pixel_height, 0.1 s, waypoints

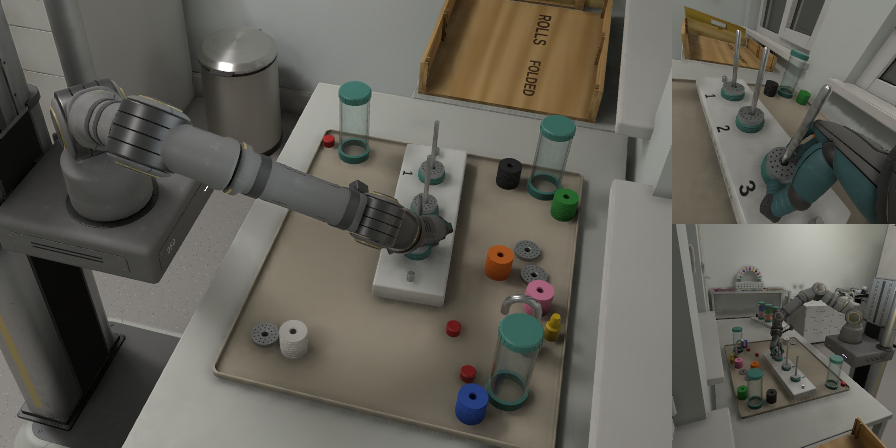R 125 922 892, -13 91 38, 95 0 32, 28, tips 13 11 91, 13 67 92, 5 37 54. Base. Camera 969, 0 70 71, 100 0 0

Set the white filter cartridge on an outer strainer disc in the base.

R416243048500500500504t499497501i499503500m500500507 B500500500
